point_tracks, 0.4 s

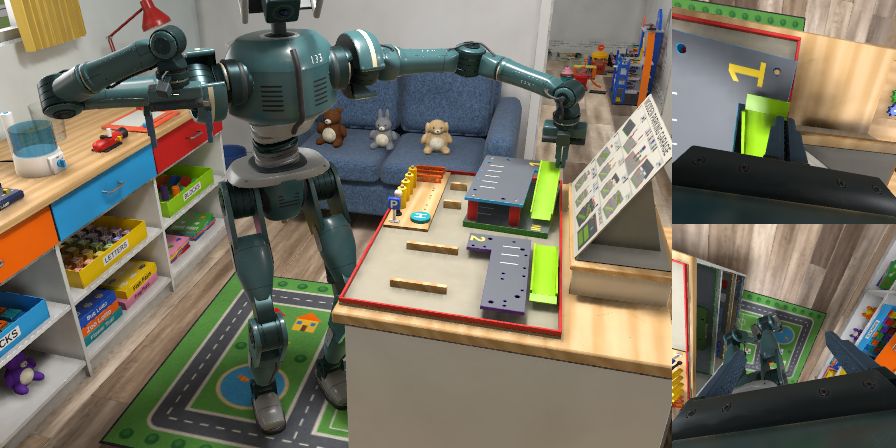R -338 -187 1373, 2 89 46, -97 12 -19, 110. L 629 -171 1747, 10 80 59, 92 14 -36, 3. Base. Camera 800, -3 -89 -46
0: (173.4, 84.2, 1.318)
1: (211.1, 135.3, 1.385)
2: (150.9, 141.1, 1.361)
10: (564.5, 123.4, 1.677)
11: (564.1, 162.3, 1.743)
12: (555.4, 161.5, 1.751)
base: (0.000, 0.000, 0.000)

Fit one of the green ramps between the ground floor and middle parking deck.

0: (173.5, 84.1, 1.318)
1: (211.2, 135.2, 1.386)
2: (150.9, 141.1, 1.361)
10: (562.1, 124.1, 1.683)
11: (561.1, 163.0, 1.749)
12: (553.5, 162.2, 1.756)
